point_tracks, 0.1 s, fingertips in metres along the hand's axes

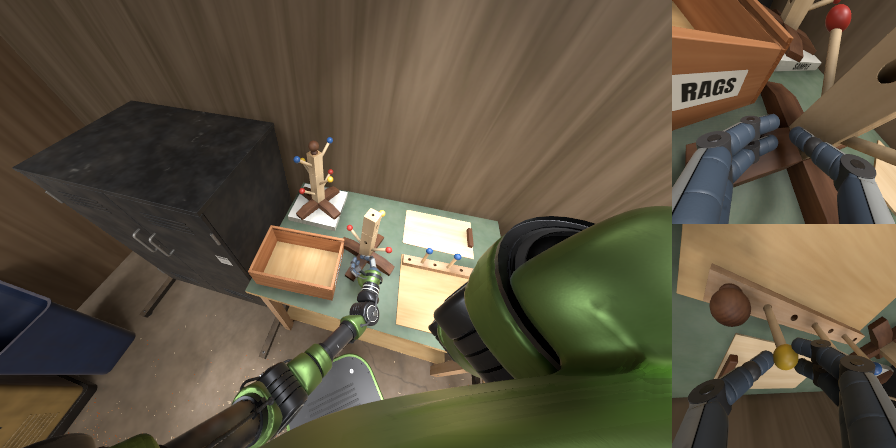R 569 141 831, -38 27 88, -89 15 -43, 17, tips 0 -18 146, 12 16 147, -12 17 147. L 97 146 915, -23 -47 85, 79 -60 -12, 10, tips 0 14 145, 12 -13 147, -12 -13 147. Camera 882, 0 -60 -80
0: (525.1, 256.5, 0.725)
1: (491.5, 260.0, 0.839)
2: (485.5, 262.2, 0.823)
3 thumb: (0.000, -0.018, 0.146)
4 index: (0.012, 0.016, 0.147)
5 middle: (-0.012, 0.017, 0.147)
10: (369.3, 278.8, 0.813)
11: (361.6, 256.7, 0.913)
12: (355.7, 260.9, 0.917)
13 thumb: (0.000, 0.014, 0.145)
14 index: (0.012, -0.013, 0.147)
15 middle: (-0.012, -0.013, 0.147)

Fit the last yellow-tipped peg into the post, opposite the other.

0: (524.8, 256.4, 0.726)
1: (490.1, 260.4, 0.836)
2: (486.6, 261.7, 0.827)
3 thumb: (0.000, -0.008, 0.142)
4 index: (0.012, 0.008, 0.144)
5 middle: (-0.012, 0.010, 0.144)
10: (368.5, 280.2, 0.819)
11: (361.7, 257.7, 0.920)
12: (354.5, 263.0, 0.924)
14 index: (0.012, -0.013, 0.146)
15 middle: (-0.012, -0.028, 0.151)
